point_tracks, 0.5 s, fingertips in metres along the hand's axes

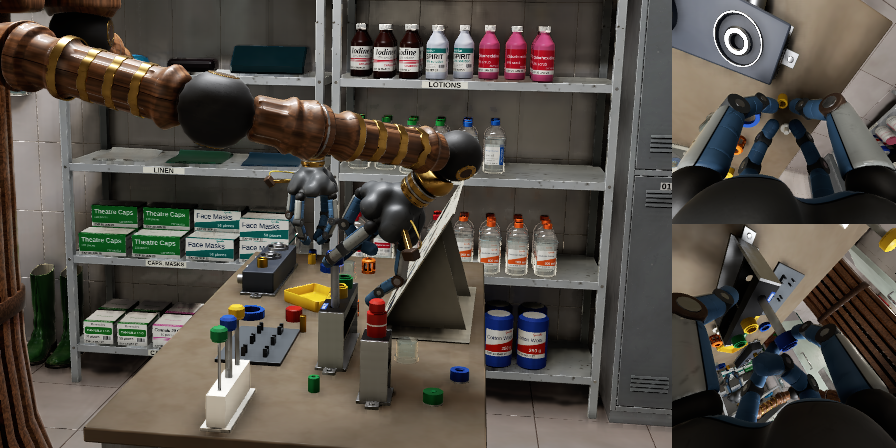R 7 58 1668, -67 59 45, -63 -77 9, 46, tips 0 -91 179, 23 6 182, 0 -26 113, -22 2 181. L -60 31 2402, -2 98 21, -86 -12 50, 28, tips 0 24 179, 24 0 179, 0 -24 178, -24 0 178. Base. Camera 601, 1 -98 -21
0: (386.6, 215.1, 1.614)
1: (350.9, 270.8, 1.665)
2: (327.2, 241.6, 1.671)
3 thumb: (0.000, -0.091, 0.179)
4 index: (0.023, 0.006, 0.182)
5 middle: (0.000, -0.026, 0.113)
6 ring: (-0.022, 0.002, 0.181)
10: (311.6, 188.4, 2.377)
11: (303.0, 234.3, 2.414)
12: (319.2, 236.8, 2.390)
13 thumb: (0.000, 0.024, 0.179)
14 index: (0.024, 0.000, 0.179)
15 middle: (0.000, -0.024, 0.178)
16 ring: (-0.024, 0.000, 0.178)
base: (0.000, 0.000, 0.000)

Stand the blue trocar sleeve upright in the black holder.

0: (386.6, 210.9, 1.612)
1: (351.0, 267.1, 1.663)
2: (327.1, 237.8, 1.669)
4 index: (0.011, 0.001, 0.176)
5 middle: (0.000, -0.025, 0.114)
6 ring: (-0.010, 0.000, 0.175)
10: (311.8, 188.6, 2.377)
11: (303.1, 234.5, 2.414)
12: (319.4, 237.0, 2.390)
14 index: (0.025, 0.000, 0.179)
15 middle: (0.000, -0.024, 0.179)
16 ring: (-0.025, 0.000, 0.179)
